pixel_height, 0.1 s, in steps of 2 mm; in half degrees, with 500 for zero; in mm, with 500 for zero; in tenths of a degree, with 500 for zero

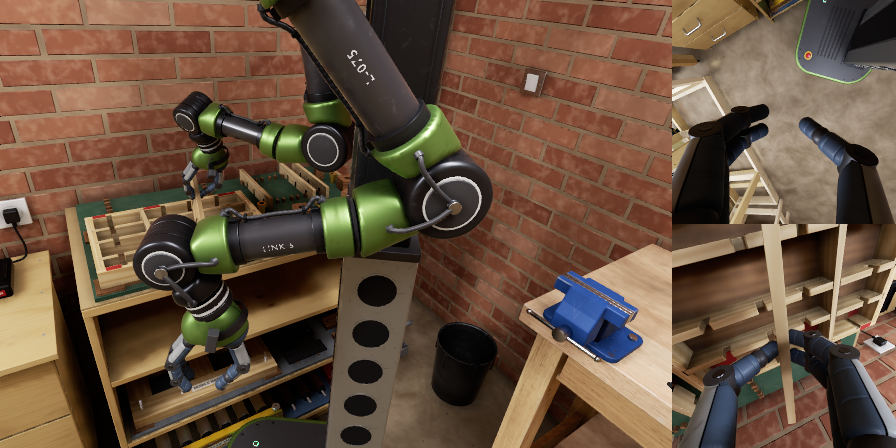R -335 516 1038, -39 92 8, -85 -33 -41, 5, tips 0 -12 144, 12 10 146, -12 10 146. L -163 543 454, -21 98 -2, 97 21 9, 32, tips 0 25 145, 12 -24 146, -12 -24 146. Base. Camera 1513, 3 49 87, 100 -7 0

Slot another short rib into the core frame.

R212192495495483472495t500528484i500473485m500474486 Lt500500500i500500500m500500500
